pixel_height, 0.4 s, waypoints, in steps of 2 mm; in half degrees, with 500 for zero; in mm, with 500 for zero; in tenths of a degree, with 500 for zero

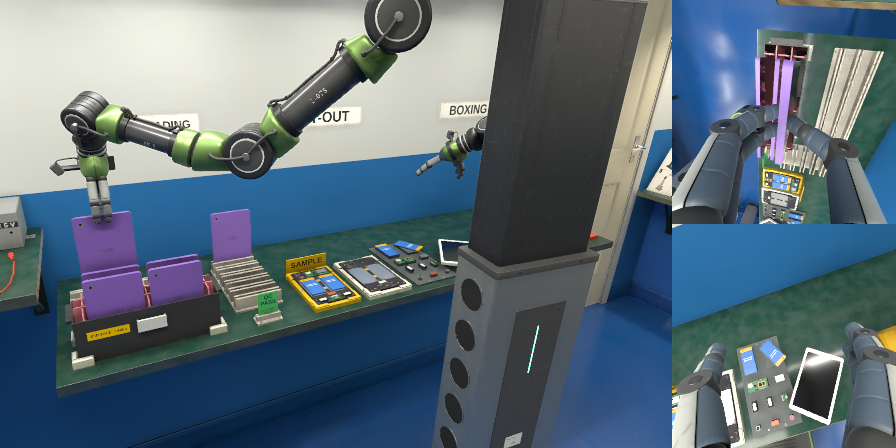R 364 424 1561, -20 76 62, 97 5 25, 126, tips 0 -75 146, 12 74 147, -12 74 147. L -520 402 1014, 7 99 -14, -46 16 87, 2, tips 0 9 144, 12 -10 146, -12 -10 147. Base. Camera 1542, 1 37 93, 100 -3 0

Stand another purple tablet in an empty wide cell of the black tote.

R438172559 L105240538499501500498t500473484i500524487m500525486 B500500500
